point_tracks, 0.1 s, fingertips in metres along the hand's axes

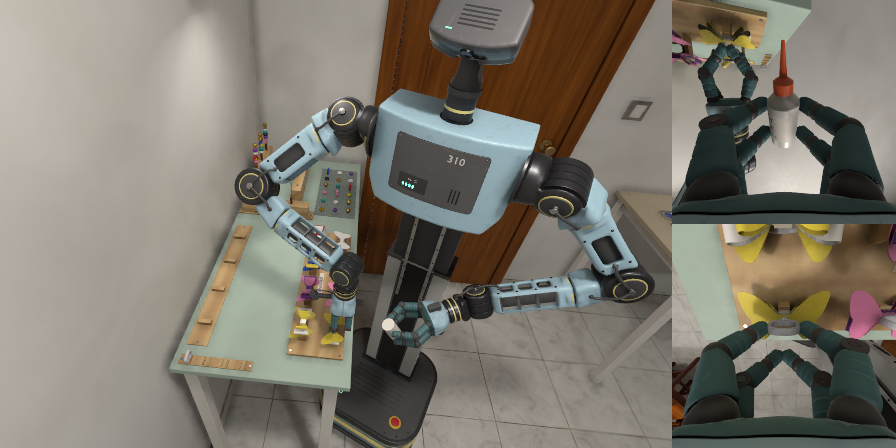R 14 280 1042, -6 76 64, 8 -64 76, 30, tips 18 -23 131, 19 23 131, -19 4 131, -19 -8 131. L 149 266 927, -95 32 0, 22 64 -73, 27, tips 19 21 131, 19 -22 131, -19 -22 131, -19 21 131. Base. Camera 963, 7 -76 -65
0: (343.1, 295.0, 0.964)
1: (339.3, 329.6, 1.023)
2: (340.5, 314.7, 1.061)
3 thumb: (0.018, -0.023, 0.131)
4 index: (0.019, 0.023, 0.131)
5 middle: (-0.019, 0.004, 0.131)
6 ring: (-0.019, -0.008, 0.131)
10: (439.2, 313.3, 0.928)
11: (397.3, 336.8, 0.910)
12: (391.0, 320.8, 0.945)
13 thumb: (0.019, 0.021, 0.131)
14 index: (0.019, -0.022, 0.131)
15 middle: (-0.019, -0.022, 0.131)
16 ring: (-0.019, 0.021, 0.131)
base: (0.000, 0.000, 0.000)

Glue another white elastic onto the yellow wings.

0: (342.7, 296.9, 0.970)
1: (339.2, 329.0, 1.034)
2: (340.0, 318.5, 1.061)
3 thumb: (0.018, -0.020, 0.131)
4 index: (0.019, 0.017, 0.129)
5 middle: (-0.019, 0.000, 0.129)
6 ring: (-0.019, -0.004, 0.130)
10: (439.2, 313.2, 0.927)
11: (396.4, 334.1, 0.915)
12: (392.0, 323.1, 0.939)
13 thumb: (0.019, 0.017, 0.130)
14 index: (0.022, -0.015, 0.129)
15 middle: (-0.018, -0.015, 0.129)
16 ring: (-0.019, 0.014, 0.129)
